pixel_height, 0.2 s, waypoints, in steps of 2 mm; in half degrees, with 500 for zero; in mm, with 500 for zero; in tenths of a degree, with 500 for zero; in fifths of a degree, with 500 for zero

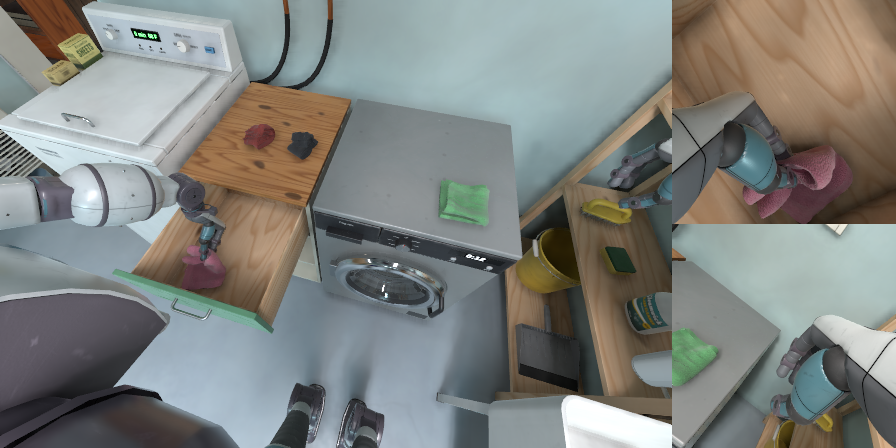R 583 412 332, 2 99 17, 12 -17 98, 27, tips 21 34 153, 30 82 154, 6 82 154. L -440 824 390, -22 68 -70, -20 -74 -65, 5, tips 20 -35 156, 30 -60 154, 6 -62 155. Base. Head 17 58. Camera 1493, 0 85 52, 100 0 0

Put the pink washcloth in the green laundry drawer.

R625190541500500500499t500500500i500500500m500500500 L211252328498500501495t503481495i499505498m500503499 B500500500 E500500
